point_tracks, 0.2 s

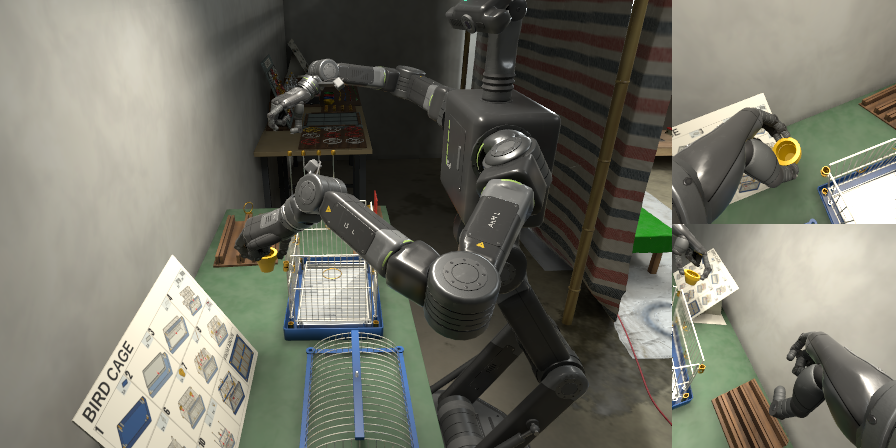R -149 -255 1377, -24 95 22, -72 -2 -69, 28, tips 16 17 106, 16 77 108, 6 43 74, -10 40 66, -22 39 59. L -145 59 1002, -8 66 75, 100 7 4, 41, tips 15 -18 124, 23 -73 125, 6 -74 125, -10 -43 56, -22 -42 51. Base. Camera 752, -2 -90 -44
0: (291.5, 90.0, 1.350)
1: (288.9, 134.0, 1.393)
2: (275.4, 131.5, 1.360)
3: (0.016, 0.017, 0.106)
4: (0.016, 0.077, 0.108)
5: (0.006, 0.043, 0.074)
6: (-0.010, 0.040, 0.066)
7: (-0.022, 0.039, 0.059)
10: (262.8, 212.4, 0.913)
11: (279.3, 252.8, 1.004)
12: (249.8, 250.8, 1.001)
13: (0.015, -0.018, 0.124)
14: (0.023, -0.073, 0.125)
15: (0.006, -0.074, 0.125)
16: (-0.010, -0.043, 0.056)
17: (-0.022, -0.042, 0.051)
base: (0.000, 0.000, 0.000)

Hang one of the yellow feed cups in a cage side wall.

7: (-0.021, 0.039, 0.059)
10: (264.0, 183.3, 0.930)
11: (277.3, 224.9, 1.021)
12: (255.1, 223.4, 1.020)
13: (0.015, -0.033, 0.121)
14: (0.023, -0.067, 0.124)
15: (0.006, -0.067, 0.123)
17: (-0.021, -0.042, 0.051)
